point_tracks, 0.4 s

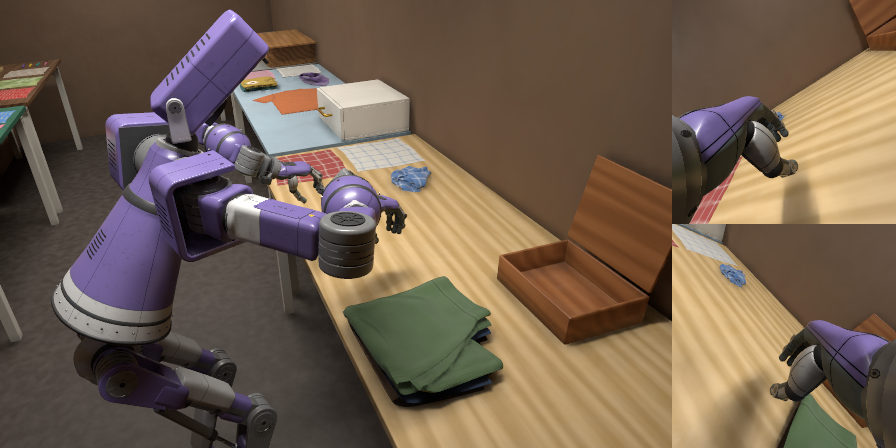R 118 21 1315, 18 80 58, 72 -51 48, 40, tips 15 19 124, 21 74 126, 4 74 126, -12 75 122. L -74 -90 1569, 38 71 60, -80 57 -17, 40, tips 15 -19 124, 21 -75 125, 4 -75 125, -13 -75 121. Base. Camera 820, -5 -87 -49
0: (375.7, 191.6, 1.246)
1: (374.0, 237.7, 1.301)
2: (390.1, 225.5, 1.329)
3: (0.015, 0.019, 0.124)
4: (0.021, 0.074, 0.126)
5: (0.004, 0.074, 0.126)
6: (-0.012, 0.075, 0.122)
10: (292.9, 161.7, 1.498)
11: (301.9, 198.7, 1.564)
12: (318.3, 187.2, 1.574)
13: (0.015, -0.019, 0.124)
14: (0.021, -0.075, 0.125)
15: (0.004, -0.075, 0.125)
16: (-0.013, -0.075, 0.121)
base: (0.000, 0.000, 0.000)

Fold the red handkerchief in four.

0: (375.8, 191.8, 1.245)
1: (374.1, 237.9, 1.300)
2: (390.2, 225.7, 1.329)
4: (0.021, 0.073, 0.126)
6: (-0.012, 0.074, 0.122)
10: (292.9, 161.8, 1.497)
11: (301.9, 198.8, 1.563)
12: (318.5, 187.2, 1.573)
14: (0.021, -0.075, 0.126)
16: (-0.012, -0.076, 0.122)
base: (0.018, 0.070, -0.027)
